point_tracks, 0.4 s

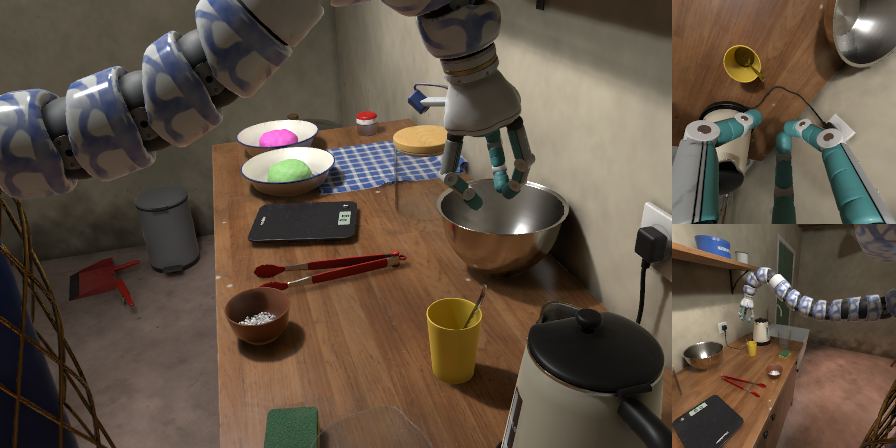R 202 -46 737, 35 80 49, 90 -43 6, 19, tips 0 -36 147, 8 4 147, -8 4 147. Camera 594, -8 -88 -46
0: (477.6, 96.6, 0.678)
1: (485.9, 192.0, 0.735)
2: (514.4, 178.4, 0.738)
3: (0.000, -0.036, 0.147)
4: (0.008, 0.004, 0.147)
5: (-0.008, 0.004, 0.147)

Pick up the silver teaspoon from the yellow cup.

0: (475.6, 146.7, 0.705)
1: (484.0, 234.9, 0.763)
2: (511.2, 221.7, 0.765)
3: (0.000, -0.037, 0.147)
4: (0.007, 0.004, 0.147)
5: (-0.007, 0.004, 0.147)
